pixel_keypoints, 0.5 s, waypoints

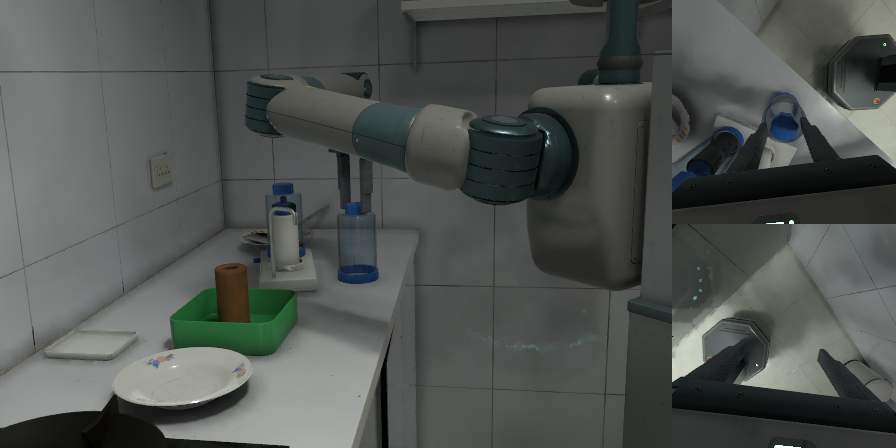R 587 -53 1582, 4 98 21, 84 -14 53, 128. L 44 -42 1570, 3 98 21, 62 14 -77, 61. Base. Camera 459, -4 -98 -21

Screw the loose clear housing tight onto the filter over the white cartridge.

R757385500734470500775458500 L517393500524473510512471491 B500500500
